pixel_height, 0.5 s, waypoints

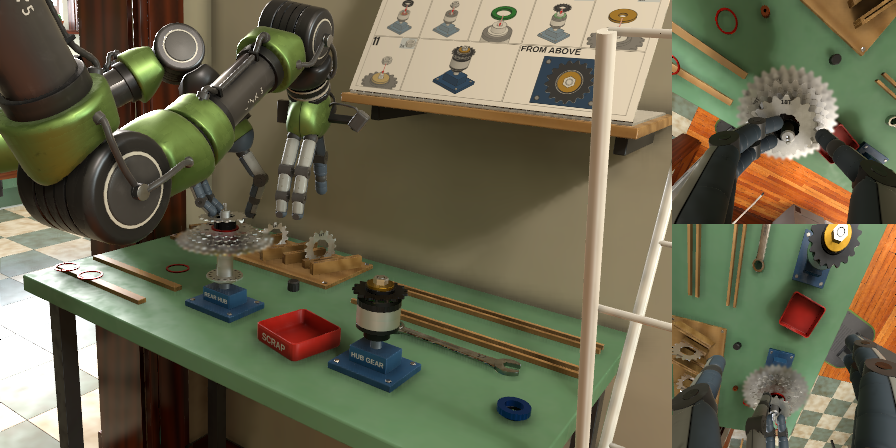R -30 235 936, 0 100 0, -27 0 -96, 126, tips 0 -75 146, 12 74 147, -12 74 147. L -161 276 1007, 0 100 -1, 99 0 -12, 38, tips 0 44 145, 12 -10 147, -12 -14 146. Base. Camera 435, 1 28 96, 100 -5 0

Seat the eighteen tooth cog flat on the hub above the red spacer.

R306195200500500500500i500500500m500500500 L222205159500500500494t500499500i500505500m500506500 B500500500
